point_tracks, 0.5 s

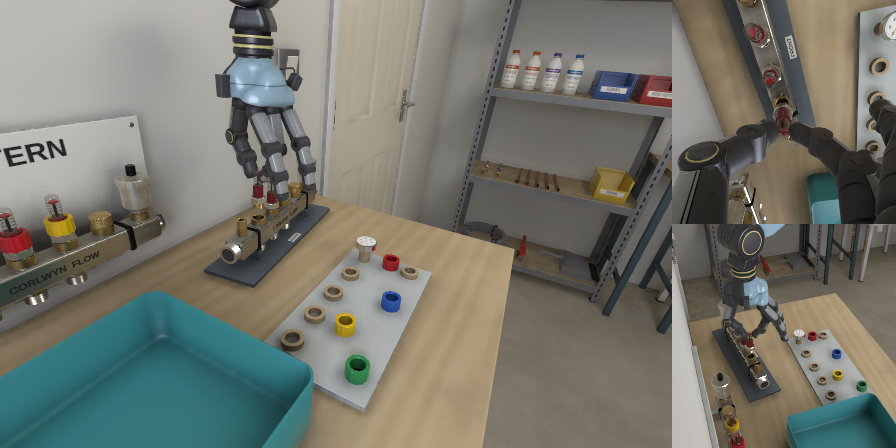R -135 -96 617, -7 89 45, 76 34 -55, 9, tips 0 -18 175, 30 94 176, 0 15 178, -30 94 176. Camera 378, 7 -89 -45
0: (254.1, 94.2, 0.563)
1: (251.3, 165.3, 0.625)
2: (262.1, 169.5, 0.609)
3: (0.000, -0.018, 0.175)
4: (0.030, 0.094, 0.176)
5: (0.000, 0.015, 0.178)
6: (-0.030, 0.094, 0.176)

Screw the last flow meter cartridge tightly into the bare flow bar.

0: (253.7, 95.6, 0.565)
1: (251.9, 166.9, 0.624)
2: (259.9, 169.7, 0.614)
3: (0.000, -0.006, 0.172)
5: (0.000, -0.002, 0.171)
